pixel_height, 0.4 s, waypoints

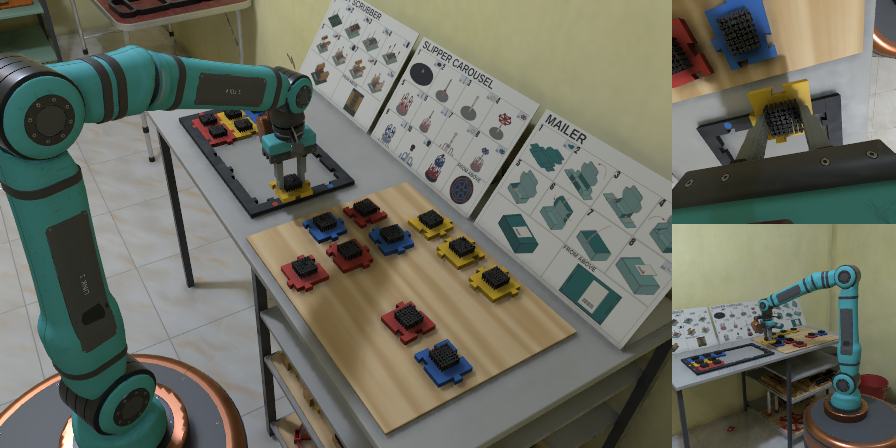R -88 804 1133, 0 100 -1, -88 0 -48, 41. Camera 893, 1 63 77, 100 -2 0

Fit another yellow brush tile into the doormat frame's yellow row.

R267142088501498500490
